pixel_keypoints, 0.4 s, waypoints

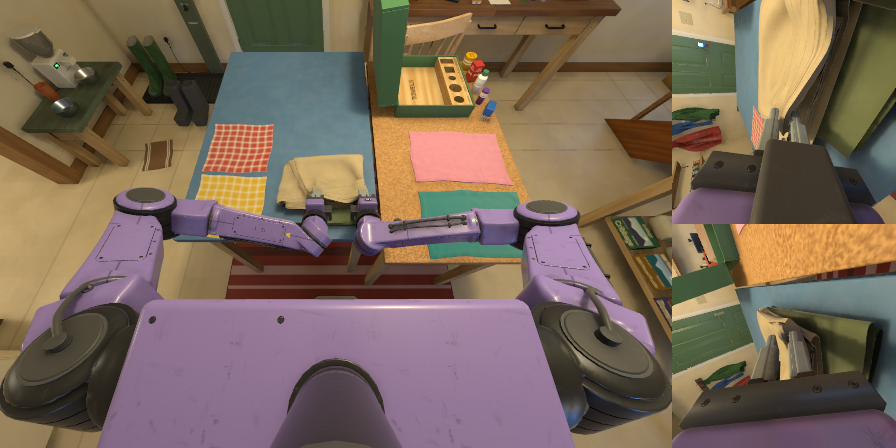R 86 -89 720, -1 -59 81, 1 81 59, 17. L -59 -88 720, -1 -59 81, 0 81 59, 17. Base. Head 0 66. Camera 1491, 0 -41 -91

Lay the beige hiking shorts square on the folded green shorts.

R533489421527457456526480451 L476488419480481451480458455 B500500500
